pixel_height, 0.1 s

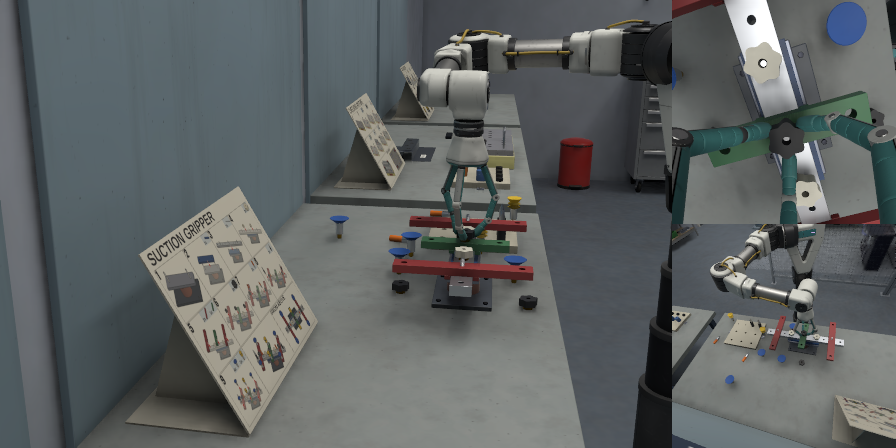R 263 467 1579, 0 100 1, 53 1 -85, 30, tips 0 -20 198, 22 7 199, -14 15 198. Base. Camera 603, 0 27 96, 100 0 0

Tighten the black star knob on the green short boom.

R465231137500501500486t500505499i490499498m505493498 B500500500
